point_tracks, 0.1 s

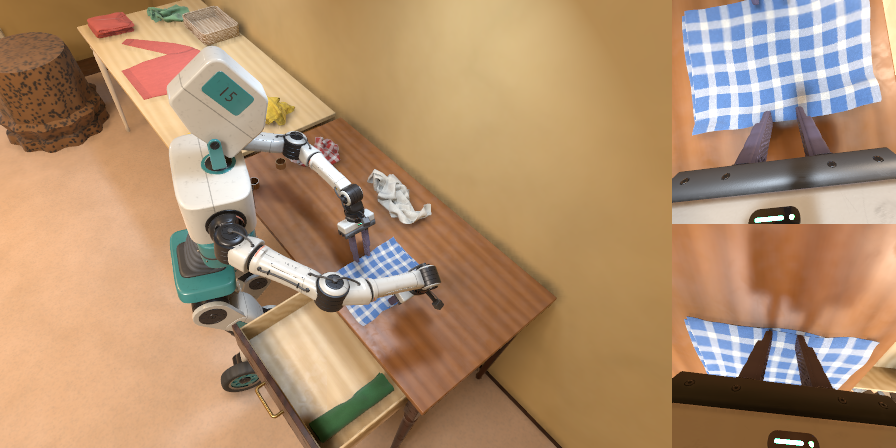R 209 252 1512, -23 38 90, -82 43 -38, 38. L 94 114 1615, 16 82 55, -82 42 -39, 39. Base. Camera 2118, 3 -64 -77
0: (409.3, 288.0, 1.405)
1: (402.6, 292.5, 1.524)
2: (389.6, 300.8, 1.501)
10: (356.3, 227.6, 1.549)
11: (354.3, 258.0, 1.603)
12: (367.2, 250.7, 1.627)
base: (0.000, 0.000, 0.000)

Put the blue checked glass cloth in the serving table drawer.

0: (409.3, 288.8, 1.406)
1: (402.6, 293.2, 1.525)
2: (389.6, 301.5, 1.503)
10: (356.7, 229.5, 1.553)
11: (354.7, 259.7, 1.607)
12: (367.6, 252.4, 1.630)
